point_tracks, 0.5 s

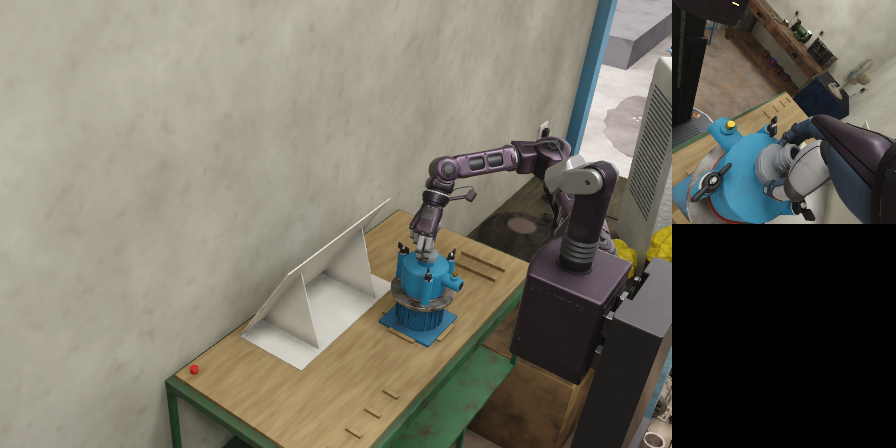R 221 66 1768, -4 83 55, -44 48 -76, 43, tips 12 10 105, 20 66 105, 5 66 105, -8 34 48, -18 34 44. Base. Camera 1238, 5 -84 -54
0: (431.8, 208.5, 1.702)
1: (430.6, 243.8, 1.792)
2: (421.6, 257.1, 1.744)
3: (0.012, 0.010, 0.105)
4: (0.020, 0.066, 0.105)
5: (0.005, 0.066, 0.105)
6: (-0.008, 0.034, 0.048)
7: (-0.018, 0.034, 0.044)
base: (0.000, 0.000, 0.000)

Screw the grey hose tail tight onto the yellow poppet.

0: (431.9, 209.0, 1.703)
1: (431.3, 246.4, 1.785)
2: (421.3, 255.4, 1.752)
3: (0.018, 0.035, 0.099)
4: (0.019, 0.054, 0.103)
5: (0.004, 0.056, 0.102)
6: (-0.009, 0.036, 0.047)
7: (-0.018, 0.035, 0.043)
